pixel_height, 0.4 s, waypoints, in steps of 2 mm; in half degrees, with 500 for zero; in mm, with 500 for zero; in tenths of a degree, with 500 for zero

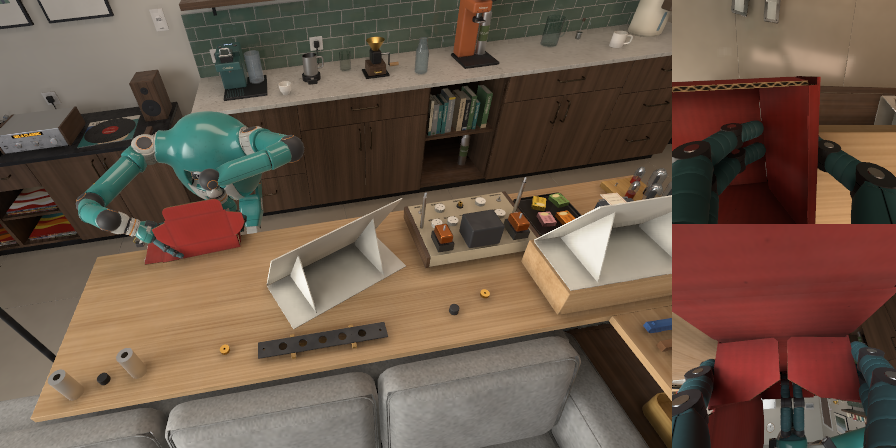R -629 953 970, 75 64 17, -22 0 98, 124, tips 0 -71 147, 12 69 148, -12 71 147. L -443 955 1017, 8 100 2, 99 -8 13, 36, tips 0 27 146, 12 -27 147, -12 -25 146. Base. Camera 1854, -5 68 73, 100 7 0

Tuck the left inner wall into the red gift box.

R180240450500500500485t500508502i500495501m500495502 L233229450499500501496t500497499i500502500m500500501 B500500500
